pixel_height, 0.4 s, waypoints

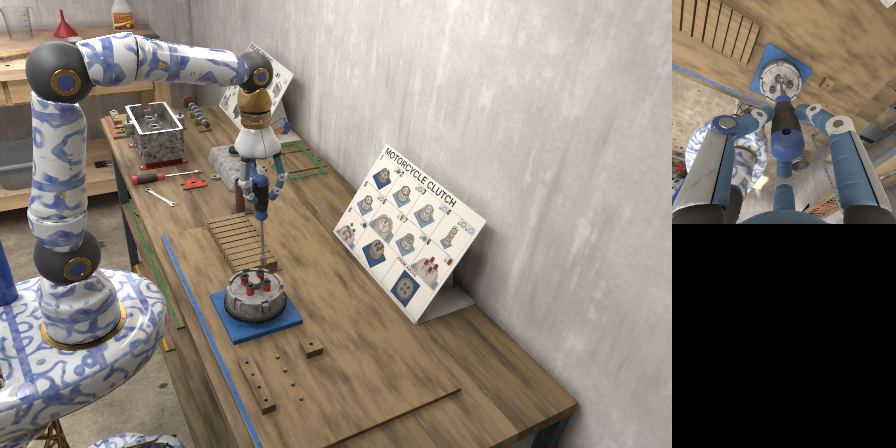R -117 595 994, 5 100 -5, 45 -7 -89, 29, tips 0 -21 149, 21 11 150, -19 12 150. Base. Camera 919, 4 56 83, 100 -7 0

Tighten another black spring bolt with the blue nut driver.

R258191325497420499485t500502500i494498498m506497498 B500500500
